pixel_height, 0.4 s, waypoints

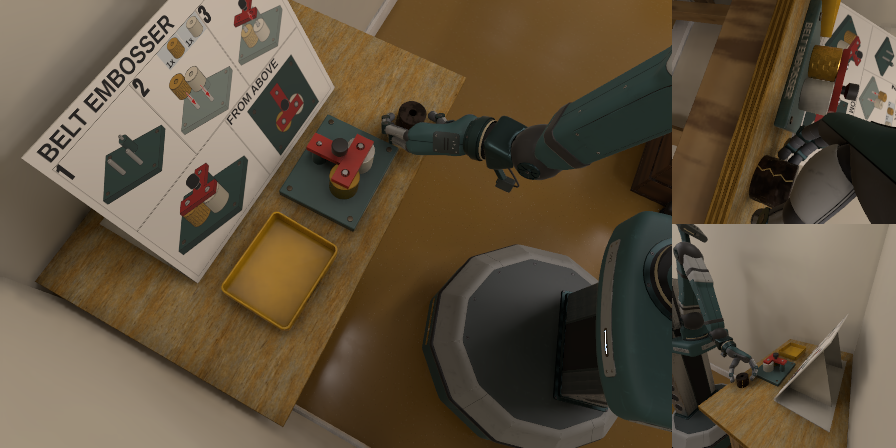R 154 694 445, -17 58 80, -98 0 -21, 59, tips 15 9 124, 21 84 125, 4 84 125. Camera 718, 3 94 34, 100 -3 0

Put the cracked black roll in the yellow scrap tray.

R411120024500499500486t500508500i500493500m500493500
